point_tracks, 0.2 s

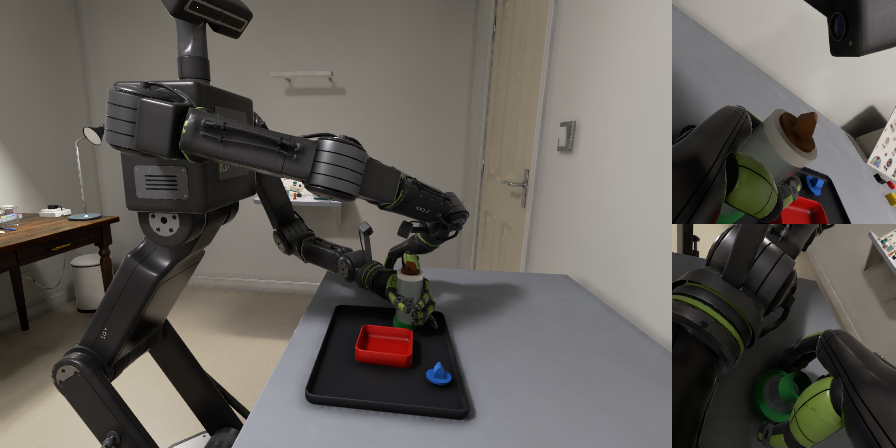R 155 149 883, 0 98 22, -57 -18 80, 62, tips 15 8 125, 23 85 126, 6 84 126, -10 42 57, -22 41 52. L 143 151 671, -3 35 -94, -100 -1 3, 1, tips 16 -31 121, 22 -48 123, 4 -46 121, -12 -47 121, -28 -85 110. Base. Camera 345, 0 -98 -20
0: (403.3, 237.0, 0.856)
1: (413.9, 292.2, 0.850)
2: (389.2, 281.1, 0.915)
3: (0.015, 0.008, 0.125)
4: (0.023, 0.085, 0.126)
5: (0.006, 0.084, 0.126)
6: (-0.010, 0.042, 0.057)
7: (-0.022, 0.041, 0.052)
10: (405.5, 275.4, 0.783)
11: (409.0, 307.7, 0.671)
12: (421.1, 307.9, 0.670)
13: (0.016, -0.031, 0.121)
14: (0.022, -0.048, 0.123)
15: (0.004, -0.046, 0.121)
16: (-0.012, -0.047, 0.121)
17: (-0.028, -0.085, 0.110)
base: (0.000, 0.000, 0.000)

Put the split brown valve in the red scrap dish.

0: (403.9, 223.8, 0.850)
1: (416.0, 280.0, 0.840)
2: (388.4, 268.6, 0.912)
3: (0.015, 0.004, 0.125)
4: (0.023, 0.088, 0.126)
5: (0.006, 0.089, 0.125)
6: (-0.010, 0.041, 0.062)
7: (-0.021, 0.039, 0.058)
10: (405.4, 275.3, 0.783)
11: (409.3, 307.5, 0.671)
12: (420.6, 307.7, 0.670)
13: (0.017, -0.040, 0.120)
14: (0.020, -0.036, 0.118)
15: (0.004, -0.047, 0.121)
16: (-0.013, -0.048, 0.121)
17: (-0.027, -0.085, 0.110)
